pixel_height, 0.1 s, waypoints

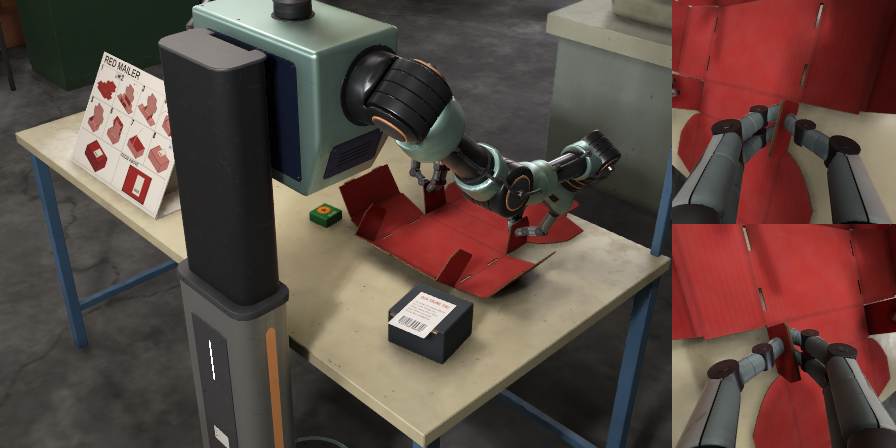R 363 983 1563, -57 81 13, -45 -44 78, 0, tips 0 -7 144, 12 7 146, -12 7 146. L 194 982 1752, 7 81 -58, -72 44 53, 0, tips 0 7 144, 12 -6 146, -12 -8 146. Base. Camera 1048, -1 52 85, 100 3 0

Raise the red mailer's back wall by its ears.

R523223070517500481500t500524485i500481490m500478488 L435182070517500481500t500476485i500521489m500520489 B500499500
